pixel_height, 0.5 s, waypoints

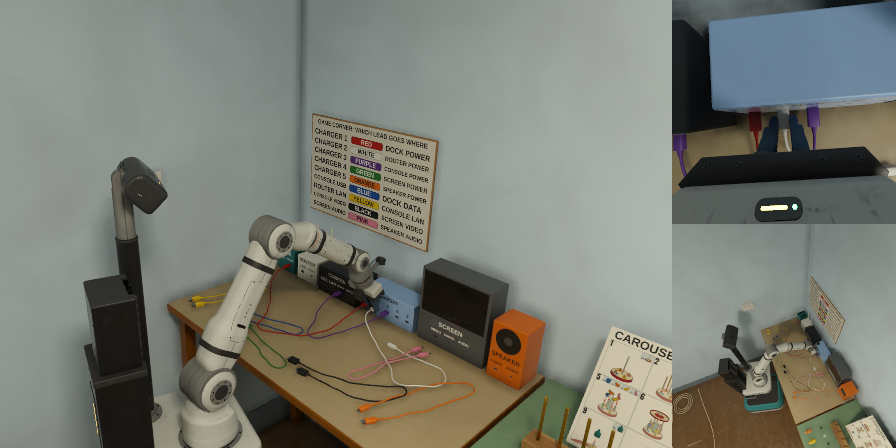R 155 926 1665, 31 90 31, 70 0 -71, 16. Base. Camera 970, 1 36 93, 100 -3 0

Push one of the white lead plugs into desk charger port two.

R372306045500500500515 B500500500
